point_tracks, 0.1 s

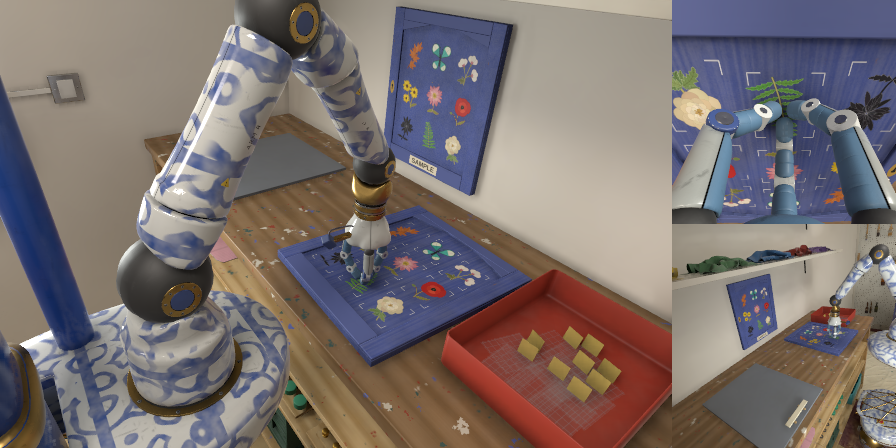R 57 104 895, -4 84 54, -5 -54 84, 7, tips 0 -11 146, 10 6 146, -10 6 146. Base. Camera 593, 3 -85 -53
0: (367.4, 225.0, 0.829)
1: (363.5, 278.1, 0.883)
2: (362.2, 269.7, 0.906)
3: (0.000, -0.011, 0.146)
4: (0.010, 0.006, 0.146)
5: (-0.010, 0.006, 0.146)
base: (0.000, 0.000, 0.000)

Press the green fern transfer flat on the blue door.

0: (368.5, 229.0, 0.832)
1: (364.3, 281.1, 0.887)
2: (363.1, 274.0, 0.907)
3: (0.000, -0.009, 0.145)
4: (0.006, 0.004, 0.144)
5: (-0.007, 0.004, 0.144)
